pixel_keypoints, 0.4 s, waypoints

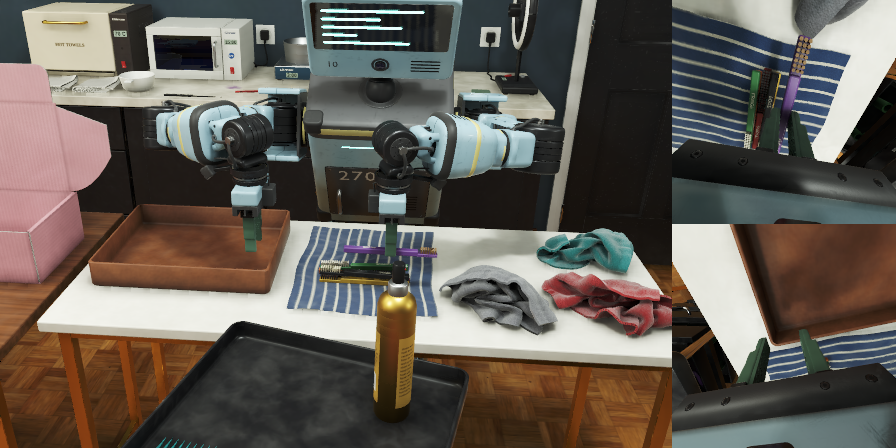R -158 30 1270, 0 91 42, 10 -42 90, 40. L 105 45 1268, 0 91 42, -9 42 -90, 12. Base. Camera 1477, 1 -90 -43

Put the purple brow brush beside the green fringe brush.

R415435500414532500420512500 L531458536529546537530537533 B500500500
